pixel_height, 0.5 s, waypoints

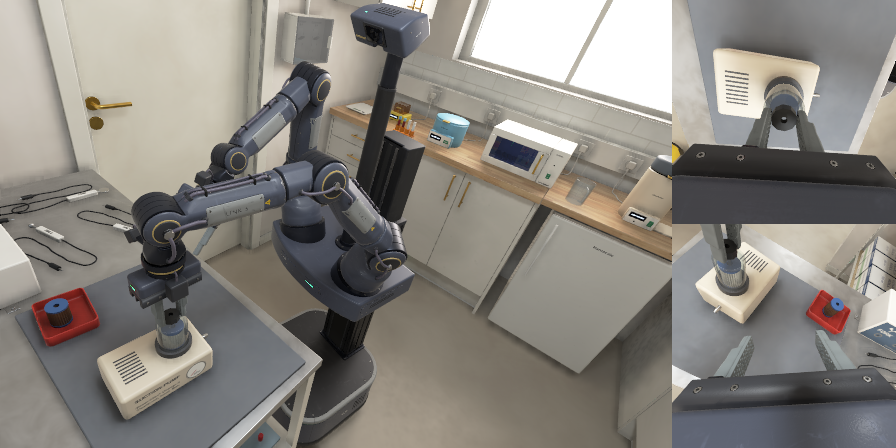R -261 551 654, -34 71 -62, -94 -31 17, 79. L -216 581 471, 0 100 0, 65 0 76, 31. Base. Camera 755, 10 55 83, 98 -18 0

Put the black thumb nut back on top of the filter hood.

R178240203500500500500 L169314171500624500469 B500500500
